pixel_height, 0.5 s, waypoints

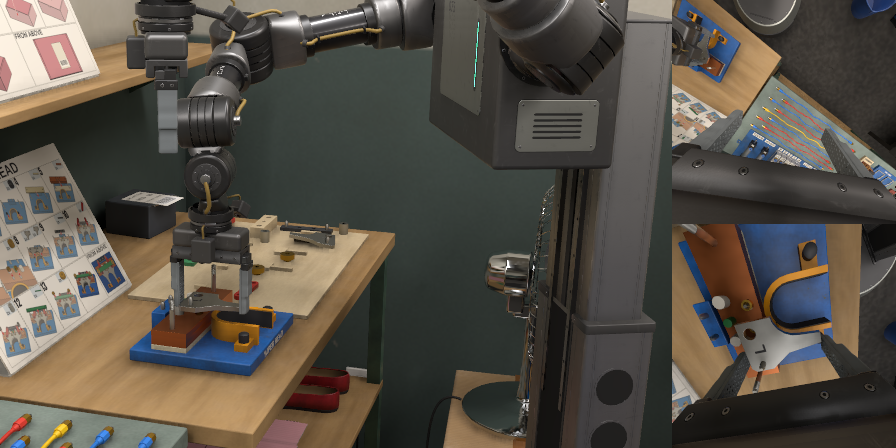R -180 575 1523, 0 100 -1, 97 0 -24, 97. L -194 243 1211, 0 100 0, 16 0 -99, 110. Base. Camera 665, 1 28 96, 100 -3 0

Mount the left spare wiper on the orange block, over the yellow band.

R211304085501501501490 L167132421 B500500500
